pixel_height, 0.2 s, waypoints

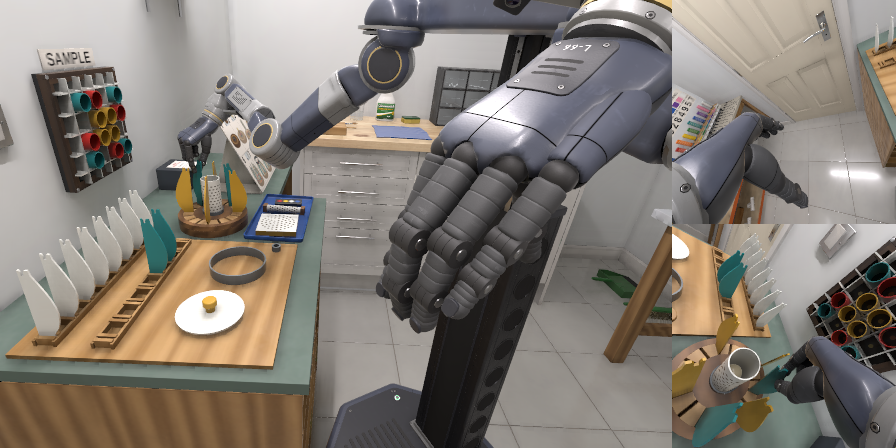R -373 335 988, -10 100 0, -68 -7 -73, 0, tips 15 40 124, 16 54 126, 6 45 63, -10 42 56, -22 42 51. L 94 126 204, 0 100 0, 89 0 46, 96, tips 15 12 123, 21 -106 124, 4 -106 125, -13 -107 122, -28 -104 102. Base. Camera 485, 2 44 90, 100 -5 0

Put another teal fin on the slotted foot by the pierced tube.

R196167149499500498500t501508497i501492497m500500500r500500500l500500500 L468263359500500500500 B500500500
